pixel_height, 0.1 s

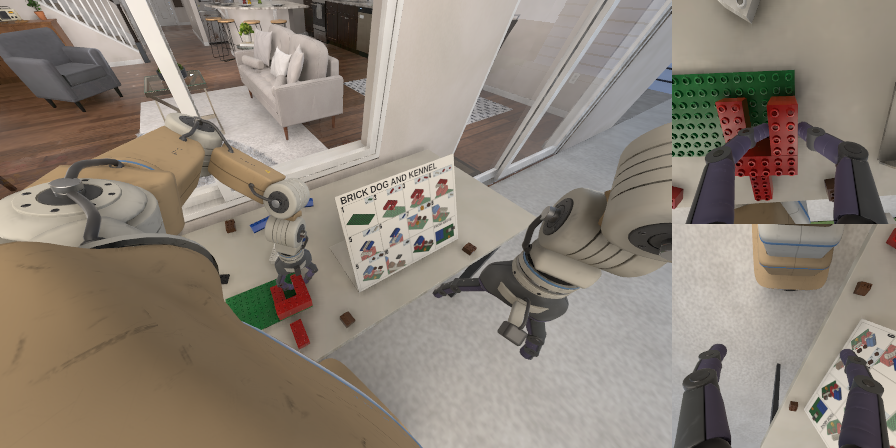R 247 396 134, 0 100 0, -74 0 67, 126, tips 0 -74 146, 0 74 147. L -108 594 303, -1 100 0, 90 1 43, 27, tips 0 21 145, 0 -22 146. Base. Head 42 48. Camera 639, 0 75 67, 100 0 0

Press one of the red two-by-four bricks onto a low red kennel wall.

R479318243500500500500 L297280055500500500506t500504500i500496500 B500500500 E499500
